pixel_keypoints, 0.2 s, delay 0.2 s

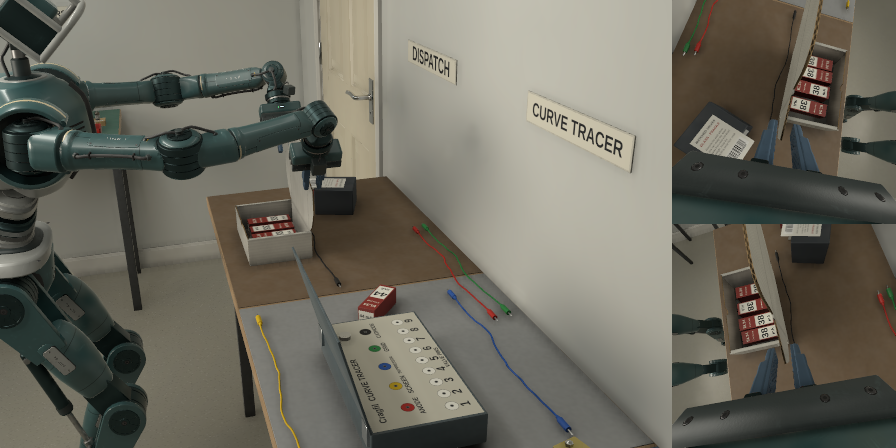R -55 -95 1739, -10 60 79, 97 -12 21, 20. L -136 -208 2024, 16 98 -14, -97 13 -22, 20. Base. Camera 785, -3 -92 -38

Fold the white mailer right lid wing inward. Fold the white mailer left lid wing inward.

R478394514468447513482444512 L444333497445398498456396497 B500500500
